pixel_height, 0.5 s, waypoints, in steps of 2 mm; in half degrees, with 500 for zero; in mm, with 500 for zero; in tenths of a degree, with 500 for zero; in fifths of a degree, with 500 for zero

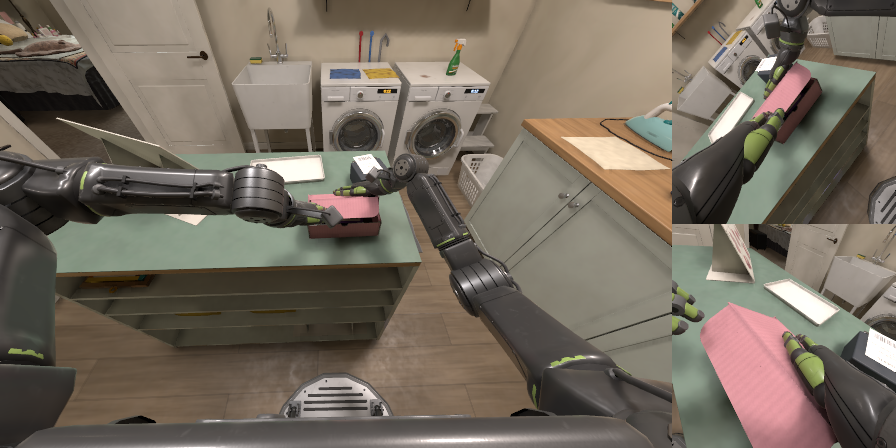R 56 501 476, -27 92 -29, -56 9 82, 32, tips 57 103 74, 28 145 95, 4 155 100, -18 145 97, -40 124 84. L -68 414 306, -3 99 -12, -29 -12 -95, 30, tips 55 -104 74, 27 -144 97, 5 -154 102, -18 -145 97, -40 -123 85. Base. Head -1 49. Camera 1410, 0 75 66, 100 0 0

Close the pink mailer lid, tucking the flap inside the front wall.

R353215442494500498497t499500501i497496504m500498502r500500500l500499501 L338241501500499500501t499500500i501500500m500500500r500500501l500500500 B500500500
